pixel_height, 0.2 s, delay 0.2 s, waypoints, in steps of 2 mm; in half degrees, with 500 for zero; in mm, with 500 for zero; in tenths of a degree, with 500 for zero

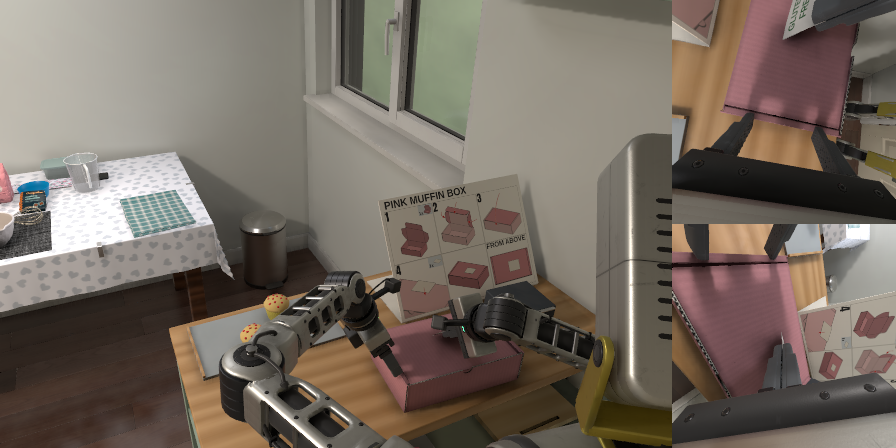R 233 710 845, -25 69 67, -24 -72 65, 0. L 105 747 813, 41 90 15, 35 0 -94, 81. Base. Camera 1711, 0 48 88, 100 0 0

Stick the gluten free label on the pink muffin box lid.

R447338490476500491500 L385359476499500502501 B500500500
